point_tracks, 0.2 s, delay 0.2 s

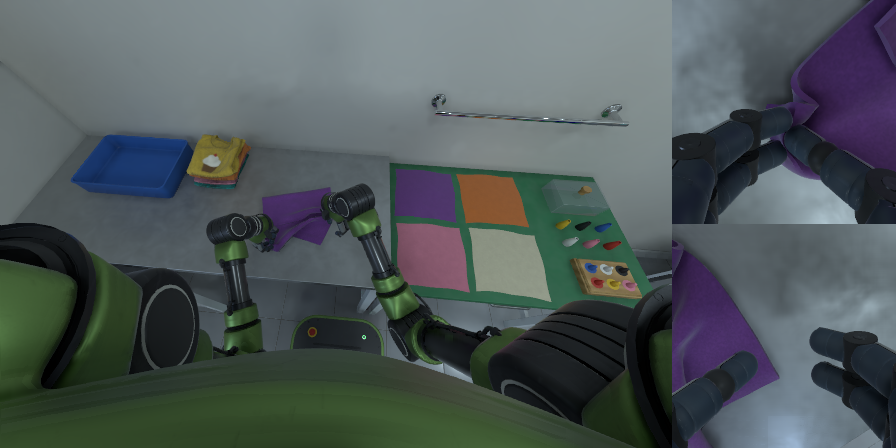R -4 5 784, 0 47 89, 70 63 -33, 31, tips 0 -25 146, 12 24 147, -12 24 147. L -233 68 810, 0 47 88, 58 -72 38, 0, tips 0 9 145, 12 -4 147, -12 -4 147. Base. Head 5 62. Camera 784, 0 -47 -88
0: (333.8, 205.7, 0.678)
1: (328.6, 219.8, 0.793)
2: (339.3, 229.4, 0.776)
3: (0.000, -0.025, 0.146)
4: (0.012, 0.024, 0.147)
5: (-0.012, 0.024, 0.147)
10: (258.6, 227.0, 0.704)
11: (270.4, 240.4, 0.814)
12: (266.5, 244.7, 0.806)
13: (0.000, 0.009, 0.145)
14: (0.012, -0.004, 0.147)
15: (-0.012, -0.004, 0.147)
base: (0.000, 0.000, 0.000)
head: (0.089, 1.083)

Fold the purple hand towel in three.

0: (333.5, 207.0, 0.679)
1: (328.4, 220.8, 0.794)
2: (339.0, 230.6, 0.777)
3: (0.000, -0.025, 0.145)
10: (258.8, 227.9, 0.705)
11: (270.7, 241.2, 0.815)
12: (266.7, 245.4, 0.807)
13: (0.000, -0.008, 0.137)
14: (0.012, 0.009, 0.140)
15: (-0.012, 0.008, 0.141)
